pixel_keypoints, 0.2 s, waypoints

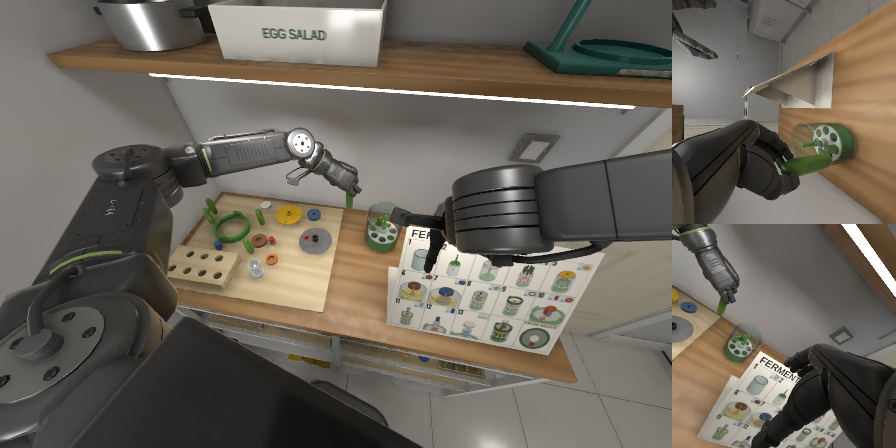R 169 35 391, 0 65 76, 41 -69 59, 81, tips 13 -10 103, 18 89 104, 3 90 105, -11 90 102, -24 88 86. L 38 -99 647, 33 14 93, -80 -48 35, 15, tips 13 -25 104, 19 -54 105, 5 -51 105, -9 -35 50, -18 -34 45. Base. Head 24 49. Camera 1536, 0 -65 -76

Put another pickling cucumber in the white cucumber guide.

R625450499 L530416506535437500541441508t501495499i500502499m500501499r500500500l500500500 B500500500
